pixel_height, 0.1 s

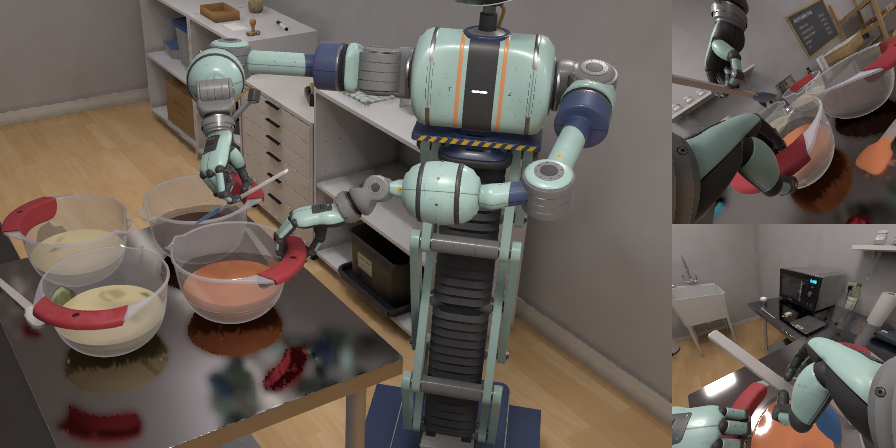R -170 726 1442, 46 88 -14, -39 6 -92, 7, tips 17 31 106, 18 62 108, 6 45 63, -10 43 56. L -74 861 1474, -34 94 -3, 94 34 7, 29, tips 15 -24 125, 21 -68 126, 4 -68 126, -13 -73 122. Camera 988, 1 47 88, 100 -1 0

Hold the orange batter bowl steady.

R242199262500500500493t499502498i501495497m500499499r500500499 L294252127500500500484t501492497i500505499m500502499r501503499
